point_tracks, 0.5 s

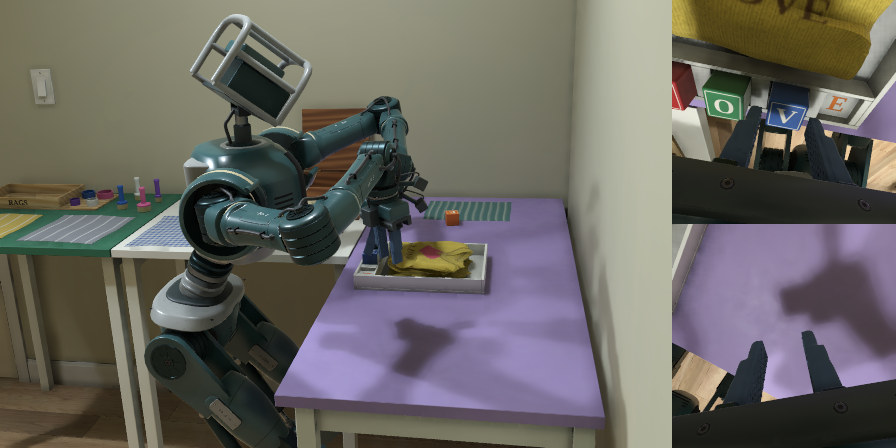R 110 61 1623, 15 92 38, 55 24 -80, 35. L 84 52 1915, -27 89 37, -24 31 -92, 43. Base. Camera 1497, -5 -95 -31
0: (381.7, 198.3, 1.578)
1: (381.2, 249.6, 1.645)
2: (397.5, 257.0, 1.601)
10: (384.7, 199.7, 1.871)
11: (367.4, 249.4, 1.887)
12: (372.7, 240.4, 1.944)
base: (0.000, 0.000, 0.000)

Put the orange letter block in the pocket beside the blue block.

10: (384.3, 187.4, 1.865)
11: (368.0, 237.8, 1.881)
12: (375.1, 229.0, 1.941)
